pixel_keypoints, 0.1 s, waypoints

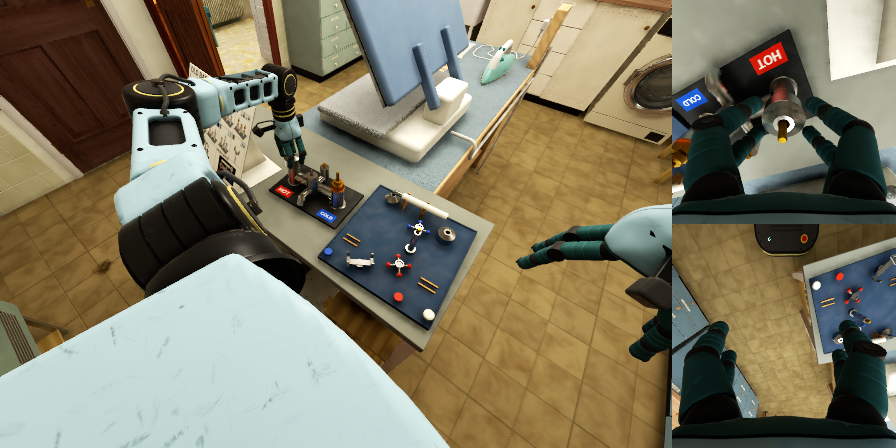R 302 82 313, 0 60 80, -59 -65 48, 112, tips 19 -66 131, 19 66 131, -19 66 131, -19 -66 131. L -135 -206 795, 0 59 80, -48 -70 52, 44, tips 19 30 131, 19 -30 131, -19 -30 131, -19 30 131. Base. Head 54 53. Camera 633, 0 -59 -81

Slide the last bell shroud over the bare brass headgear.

R857519498812672499697543499 L452321436453371448463391439t500500500i500500500m500500500r500500500 B500500500 E497500
